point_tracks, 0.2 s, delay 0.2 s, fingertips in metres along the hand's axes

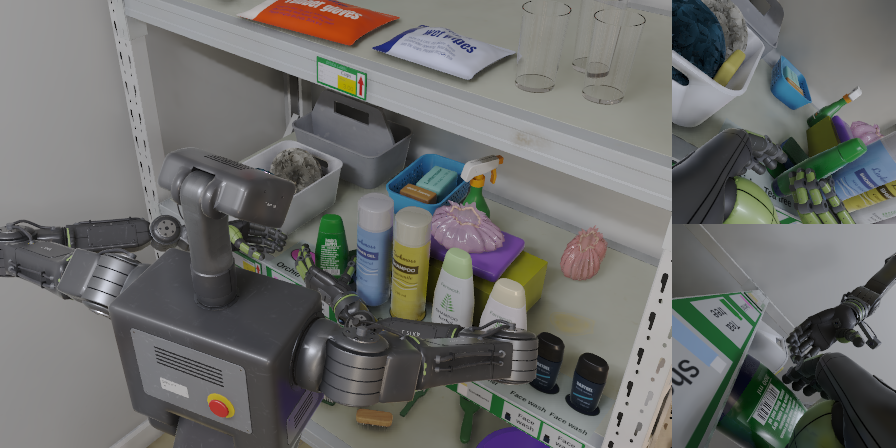R -12 74 1595, 18 -69 70, -98 -8 17, 89, tips 15 -5 125, 21 99 126, 4 99 126, -12 100 122, -27 99 105. L -141 48 1580, 88 40 -26, -42 36 -83, 80, tips 15 1 125, 21 -94 126, 4 -95 126, -12 -96 122, -28 -99 105. Base. Camera 1065, -1 -81 -58
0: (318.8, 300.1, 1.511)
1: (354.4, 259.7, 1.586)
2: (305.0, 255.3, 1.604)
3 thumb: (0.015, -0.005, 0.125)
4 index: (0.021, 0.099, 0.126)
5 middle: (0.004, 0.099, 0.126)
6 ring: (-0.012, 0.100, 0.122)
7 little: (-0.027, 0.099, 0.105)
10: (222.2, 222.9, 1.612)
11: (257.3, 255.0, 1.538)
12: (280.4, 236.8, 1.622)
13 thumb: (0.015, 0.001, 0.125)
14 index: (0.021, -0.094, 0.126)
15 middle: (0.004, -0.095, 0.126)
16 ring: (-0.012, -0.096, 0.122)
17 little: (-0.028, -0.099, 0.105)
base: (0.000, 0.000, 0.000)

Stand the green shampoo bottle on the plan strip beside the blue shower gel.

0: (310.5, 312.0, 1.457)
1: (345.4, 267.1, 1.531)
2: (293.5, 265.1, 1.548)
3 thumb: (0.015, -0.006, 0.125)
4 index: (0.021, 0.098, 0.126)
6 ring: (-0.012, 0.099, 0.122)
10: (224.7, 207.8, 1.601)
11: (260.5, 247.5, 1.556)
12: (279.7, 227.1, 1.607)
13 thumb: (0.016, -0.018, 0.124)
14 index: (0.021, -0.081, 0.125)
15 middle: (0.004, -0.085, 0.126)
16 ring: (-0.012, -0.084, 0.122)
17 little: (-0.028, -0.085, 0.109)
